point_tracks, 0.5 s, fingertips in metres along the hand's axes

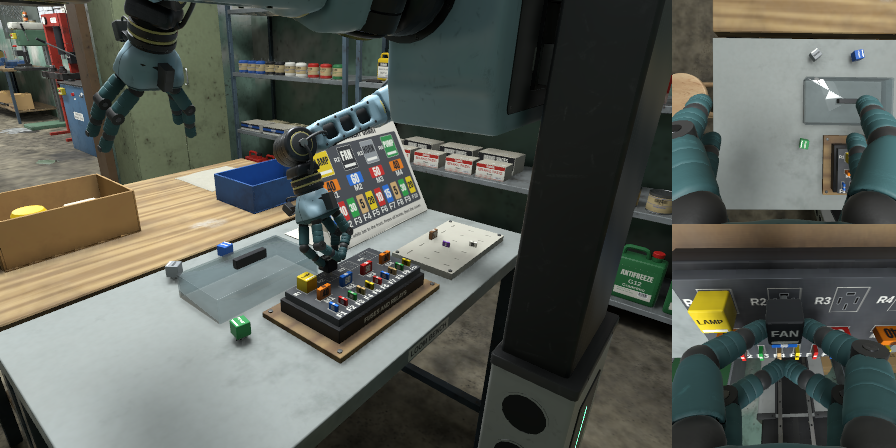R -5 64 854, 33 94 12, 66 -31 68, 21, tips 18 -18 130, 19 19 131, -19 5 126, -19 -5 126. L -285 -141 661, -34 71 62, 67 -29 69, 112, tips 19 66 131, 19 -66 131, -19 -66 131, -19 66 131. Base. Camera 491, 0 -92 -38
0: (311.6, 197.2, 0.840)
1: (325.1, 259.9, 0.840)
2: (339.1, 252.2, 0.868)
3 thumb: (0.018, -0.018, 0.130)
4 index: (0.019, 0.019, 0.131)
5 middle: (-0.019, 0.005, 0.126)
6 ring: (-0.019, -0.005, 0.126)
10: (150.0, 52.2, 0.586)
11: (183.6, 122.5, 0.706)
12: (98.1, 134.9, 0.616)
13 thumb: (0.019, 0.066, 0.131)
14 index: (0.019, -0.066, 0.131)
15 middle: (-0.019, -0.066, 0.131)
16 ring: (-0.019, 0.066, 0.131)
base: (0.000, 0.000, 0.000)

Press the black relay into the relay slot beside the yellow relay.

0: (313.1, 200.4, 0.841)
1: (329.3, 261.6, 0.847)
2: (338.0, 256.7, 0.864)
3 thumb: (0.018, 0.010, 0.116)
4 index: (0.020, -0.024, 0.101)
5 middle: (-0.019, -0.021, 0.107)
6 ring: (-0.019, 0.022, 0.107)
10: (150.2, 52.2, 0.586)
11: (183.7, 122.5, 0.706)
12: (98.3, 134.9, 0.616)
